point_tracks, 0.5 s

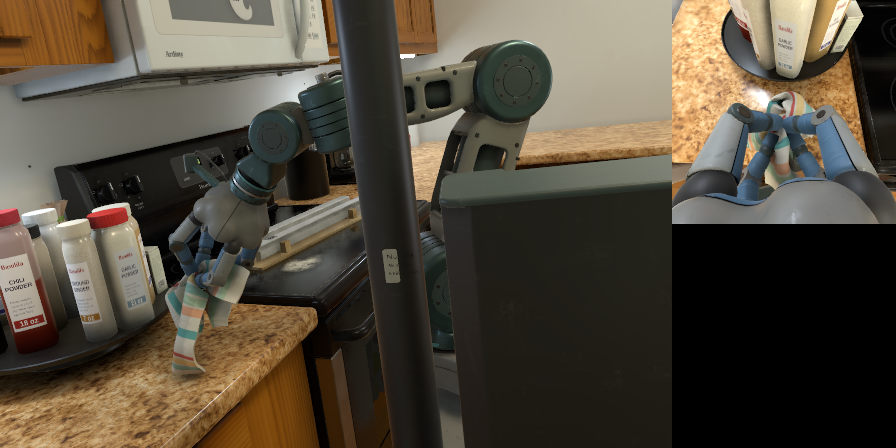R -202 70 819, -51 72 46, 82 25 52, 10, tips 0 -14 153, 10 0 151, 0 15 154, -17 0 155. Base. Camera 1297, -14 -96 -24
0: (235.1, 211.4, 0.763)
1: (191.2, 267.5, 0.811)
2: (210.3, 271.6, 0.827)
3: (0.000, -0.014, 0.153)
4: (0.010, 0.000, 0.151)
5: (0.000, 0.015, 0.154)
6: (-0.017, 0.000, 0.155)
base: (0.000, 0.000, 0.000)

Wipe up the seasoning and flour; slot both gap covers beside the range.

0: (240.1, 205.7, 0.770)
1: (202.2, 262.8, 0.824)
2: (214.8, 265.5, 0.833)
3: (0.000, 0.002, 0.142)
4: (-0.016, 0.000, 0.132)
5: (0.000, -0.017, 0.130)
6: (0.017, 0.000, 0.130)
base: (0.000, 0.000, -0.001)
